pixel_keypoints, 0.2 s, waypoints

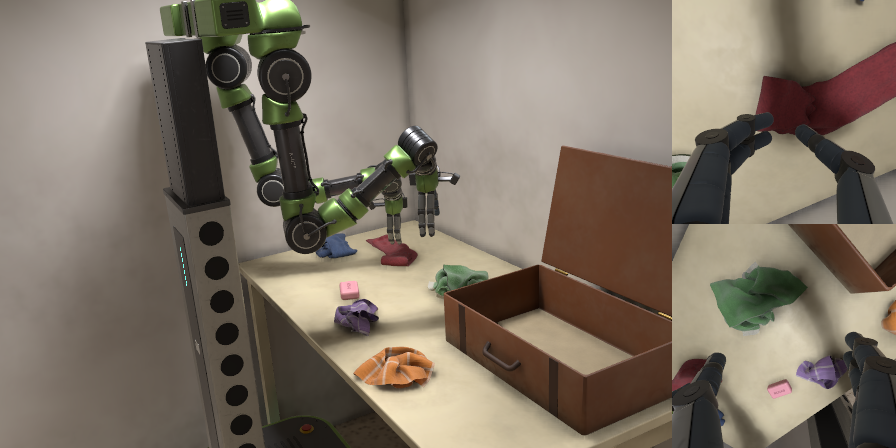R 253 -10 1764, 15 93 34, -29 37 -88, 126, tips 0 -75 146, 12 74 147, -12 74 147. L 195 42 2150, 10 94 34, 22 -35 91, 24, tips 0 21 146, 12 -20 147, -12 -20 146. Base. Camera 815, -9 -95 -31

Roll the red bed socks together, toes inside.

R589429500t500500500i500499501m500500500 L555477493559523497556534494t500500500i500500500m500500500 B500500500
